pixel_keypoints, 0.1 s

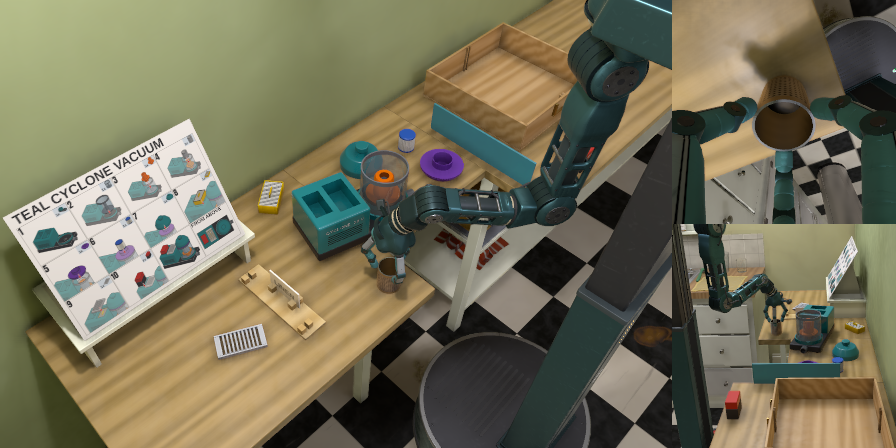R 128 99 1472, 0 66 75, 97 18 -16, 56, tips 0 -36 153, 31 18 153, -31 18 153. Base. Camera 2096, 0 -66 -75

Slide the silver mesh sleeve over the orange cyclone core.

R557505491541551491566559493t500509497i489493497m512493496 B500500500
